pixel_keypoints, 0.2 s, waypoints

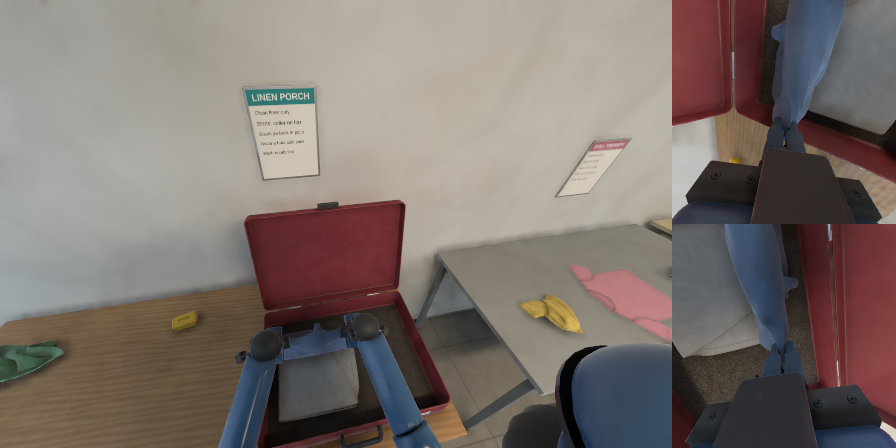R 38 382 795, -18 46 87, -15 -88 44, 8. L -194 409 761, -8 46 89, 16 88 -44, 8. Base. Head -12 38. Camera 985, 0 -79 -62

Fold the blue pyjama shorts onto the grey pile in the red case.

R519665493511674493510660493 L436689493443692496442682490 B500500500 E500500
